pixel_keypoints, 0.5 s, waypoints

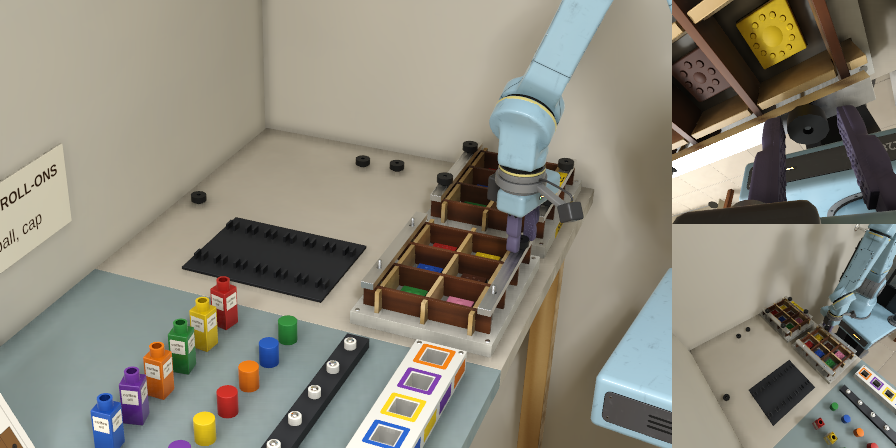R 252 25 1575, 0 88 48, 63 -37 68, 34. Camera 855, 1 -88 -48

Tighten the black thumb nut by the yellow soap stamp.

R697411499701538498678513501
